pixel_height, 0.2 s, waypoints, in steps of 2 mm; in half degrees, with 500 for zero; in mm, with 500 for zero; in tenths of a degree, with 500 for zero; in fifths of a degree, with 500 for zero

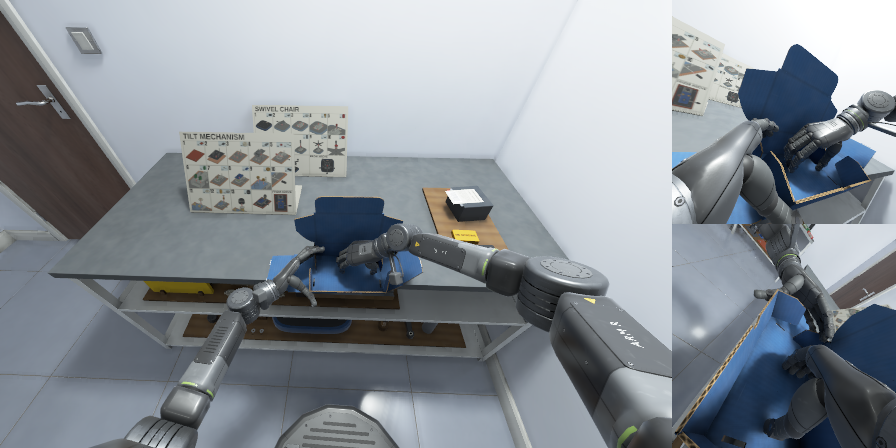R 67 664 448, 0 98 18, -99 -2 12, 76, tips 14 0 124, 21 92 125, 4 92 125, -12 93 122, -28 94 108. L -43 625 409, 93 36 8, -6 36 -93, 96, tips 14 37 106, 21 -121 115, 4 -121 116, -9 -124 111, -28 -112 96. Base. Head 4 45. Camera 1441, 0 71 70, 100 0 0

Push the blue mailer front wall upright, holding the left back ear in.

R357273381499500498497t502502500i500499500m500500500r500500500l500500500 L318271409496501500500t501493505i500507504m499504502r496510507l500502502 B500500500
